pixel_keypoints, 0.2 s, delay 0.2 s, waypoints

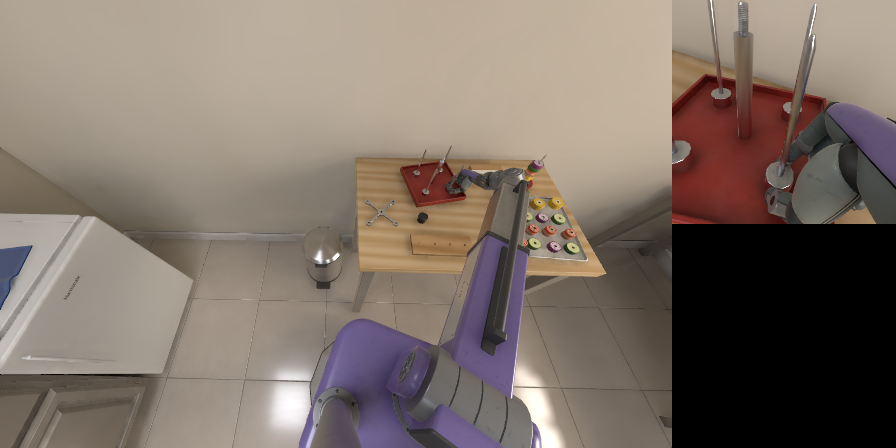R 470 -148 1002, -48 47 74, -3 -85 52, 3, tips 13 31 121, 16 66 123, 7 32 72, -8 29 65, -17 31 57. Base. Camera 810, 0 -52 -85

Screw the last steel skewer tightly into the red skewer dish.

R639418499613446503612444496t500500500i500501500r500500501l500500501 B500500500
